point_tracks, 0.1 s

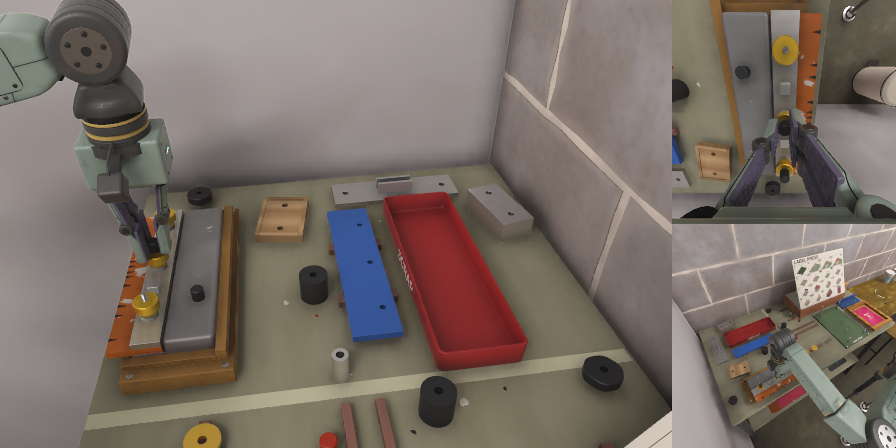R -221 19 655, 2 78 63, -99 10 -9, 12. Base. Camera 484, -3 -81 -59
0: (125.8, 153.2, 0.579)
1: (165.6, 237.1, 0.657)
2: (138.2, 239.8, 0.654)
base: (0.000, 0.000, 0.000)

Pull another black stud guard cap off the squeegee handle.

0: (125.7, 146.5, 0.581)
1: (159.6, 234.6, 0.653)
2: (142.2, 236.3, 0.651)
